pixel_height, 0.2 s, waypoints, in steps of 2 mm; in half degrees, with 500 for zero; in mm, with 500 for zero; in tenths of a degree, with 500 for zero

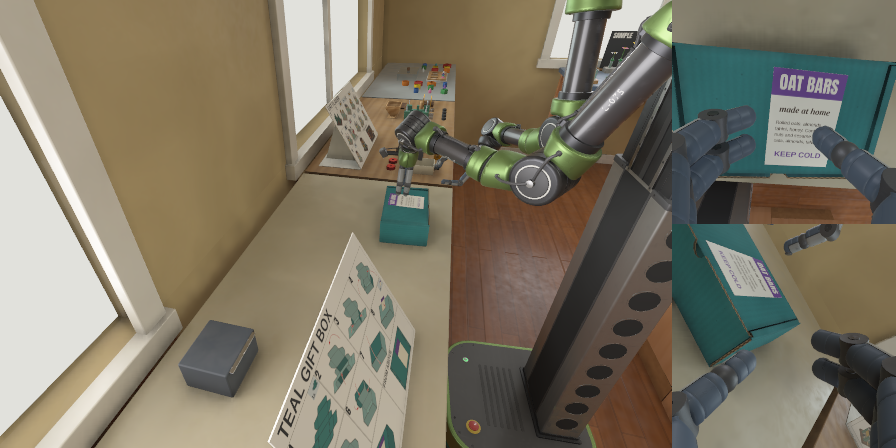R 352 578 1138, -95 25 -21, -32 -81 49, 40, tips 0 -29 146, 12 28 146, -12 28 147. L 194 557 1012, -6 99 10, 21 -8 98, 41, tips 0 30 145, 12 -28 146, -12 -28 146. Base. Camera 1554, -2 57 82, 100 3 0

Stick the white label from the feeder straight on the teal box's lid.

R442172488500500500501t500500500i500500500m500500500 L413187511520502505499t500500500i500500500m500500500 B500500500
